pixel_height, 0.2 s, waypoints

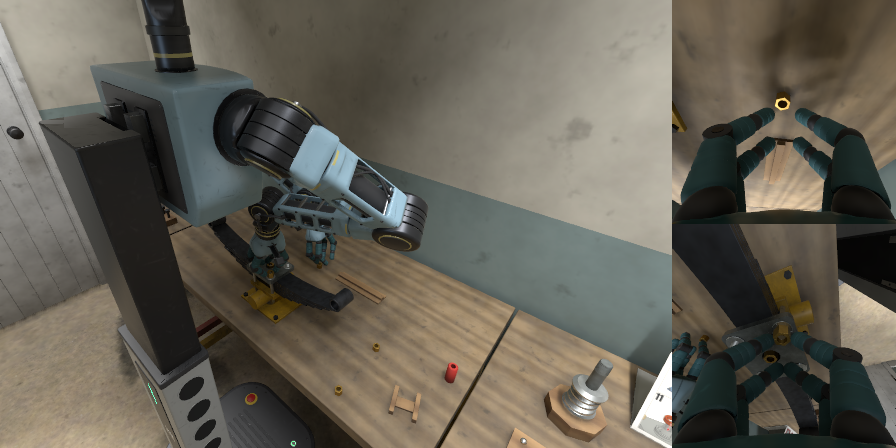R -175 585 727, -13 97 22, -86 0 -50, 16, tips 17 -18 131, 19 15 130, -19 7 128, -19 -8 127. L -27 695 910, 21 97 -14, 53 0 85, 20, tips 18 19 131, 19 -17 131, -19 -17 131, -19 18 131. Base. Camera 740, 1 52 85, 100 -2 0

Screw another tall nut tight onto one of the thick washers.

R269260171500495500511t501494500i500507500m500511502r500491502 L322260037500521500504t500501501i500497501m500497501r500502501 B500500500
